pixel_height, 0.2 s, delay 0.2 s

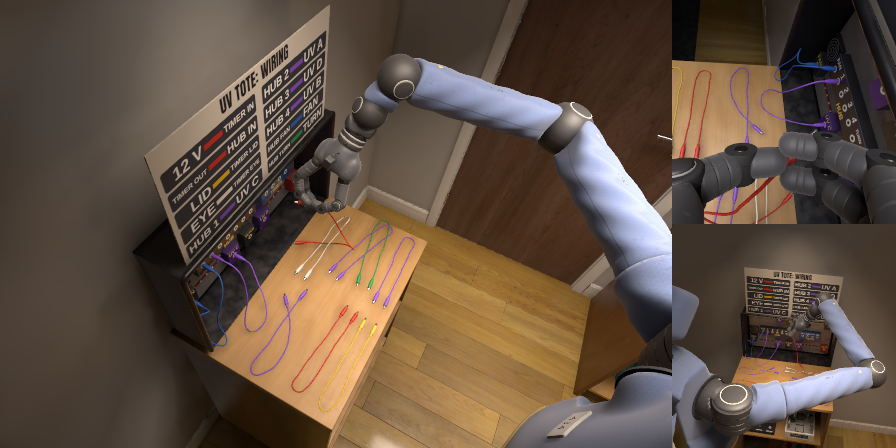R -9 801 669, -47 82 -33, -78 -20 60, 0, tips 0 -9 158, 15 5 159, -15 8 159. Base. Camera 1132, 5 79 61, 100 -7 0

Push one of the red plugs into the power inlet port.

R309190433493493510500t500502498i500499499m500498499 B500500500
